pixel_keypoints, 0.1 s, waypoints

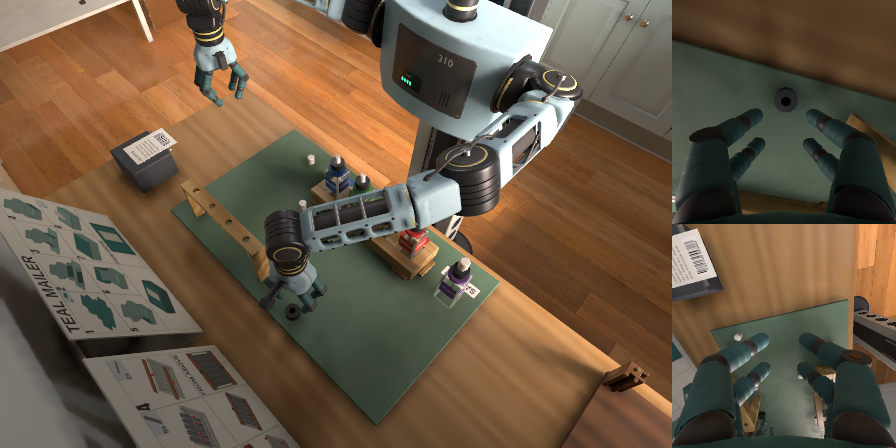R -255 -302 961, 1 57 82, 84 -45 30, 30, tips 18 -23 131, 19 23 131, -19 23 131, -19 -23 131. L -80 143 854, 1 56 83, -86 -42 29, 44, tips 18 30 131, 19 -30 131, -19 -30 132, -19 30 131. Base. Camera 1659, 1 -56 -83

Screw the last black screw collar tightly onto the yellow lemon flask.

R368232520369308517392296519i500501500m500500500r500500500 L453563503444592503472616501t500500500i500500500m500500500r500500500 B501500500
